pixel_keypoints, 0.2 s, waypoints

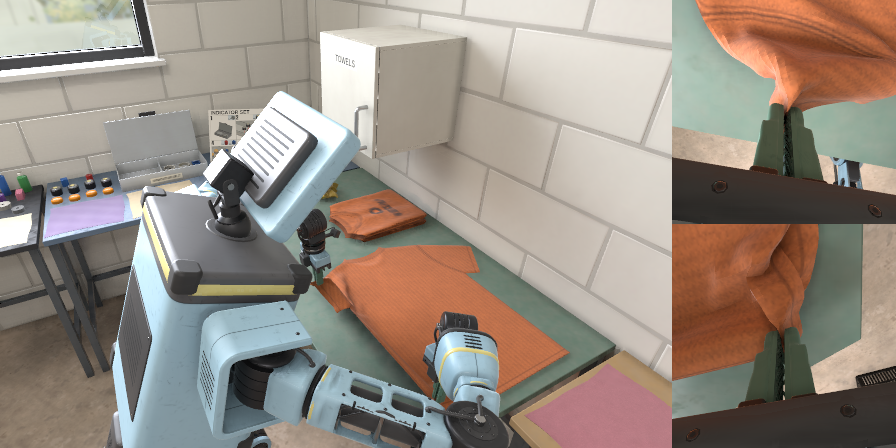R 246 410 1035, -9 88 47, 48 45 -75, 4. L -53 172 1338, 8 83 55, 48 45 -75, 4. Base. Camera 950, -1 -85 -52

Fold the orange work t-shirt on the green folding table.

R610702499597753497601761502 L475539499481587502478583497 B500500500
